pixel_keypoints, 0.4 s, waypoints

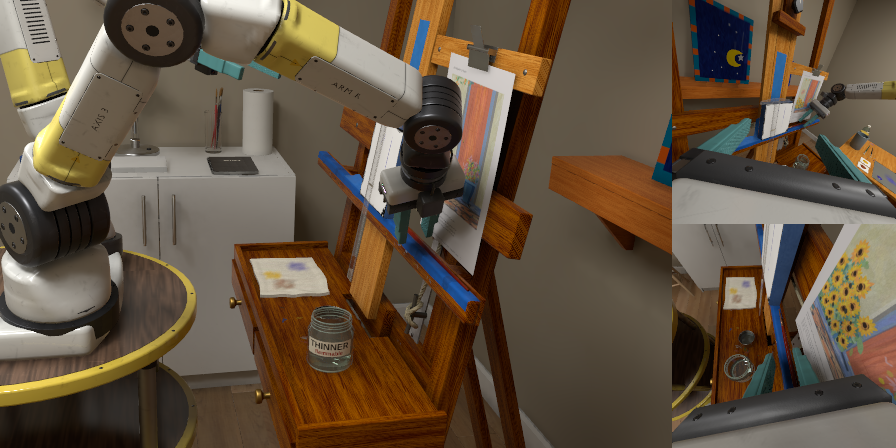R 120 10 1150, 0 56 83, 96 -24 16, 31. L -149 -287 1411, 81 43 -41, -52 18 -84, 110. Camera 1432, 5 -95 -31

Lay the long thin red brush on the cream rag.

R585448504562524503593511503 L374239500399272500441271500
